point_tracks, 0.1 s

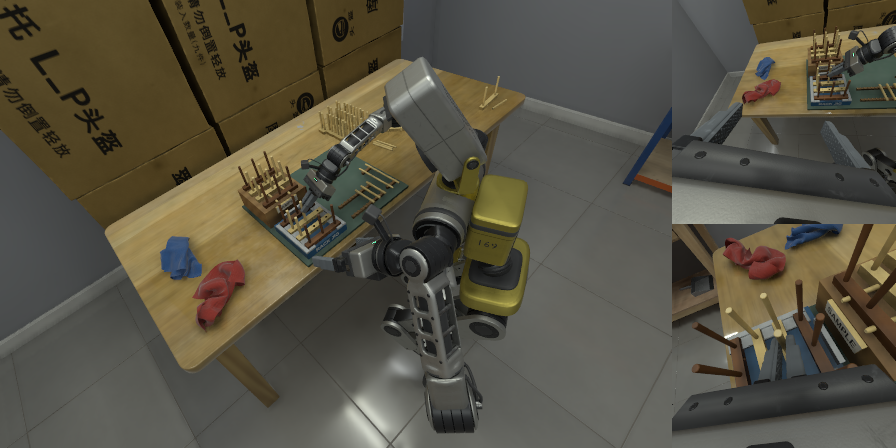R -109 -54 1153, -57 77 29, -50 -60 62, 7. L 10 57 713, -63 0 78, 75 -28 60, 110. Base. Camera 912, -13 -66 -74
0: (322.4, 177.8, 1.118)
1: (304.4, 209.2, 1.144)
2: (300.8, 204.5, 1.161)
10: (382.2, 254.5, 0.619)
11: (361.8, 241.0, 0.752)
12: (315.2, 261.4, 0.674)
base: (0.000, 0.000, 0.000)

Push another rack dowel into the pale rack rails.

0: (322.6, 178.3, 1.120)
1: (305.4, 210.7, 1.142)
2: (300.1, 203.8, 1.167)
10: (381.4, 254.5, 0.620)
11: (361.2, 241.1, 0.753)
12: (314.6, 261.5, 0.674)
